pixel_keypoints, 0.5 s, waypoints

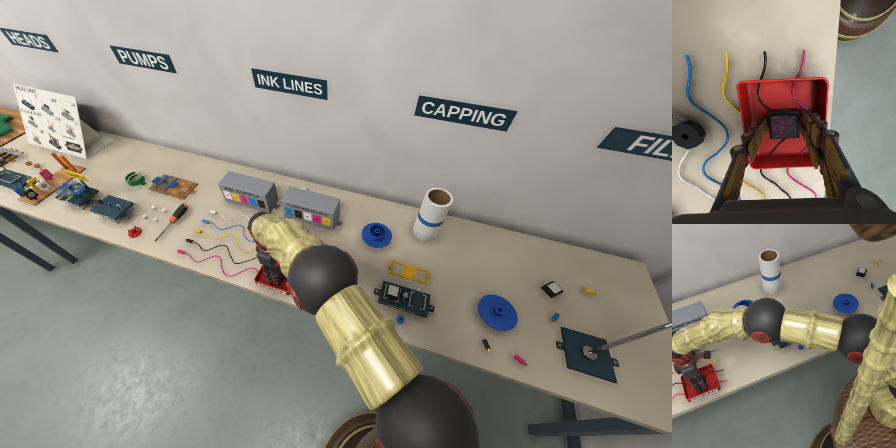R -211 179 1010, 0 62 78, -32 74 -59, 58. Base. Camera 933, 0 -62 -78

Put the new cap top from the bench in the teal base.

R435533452446549456437572462 B500500500
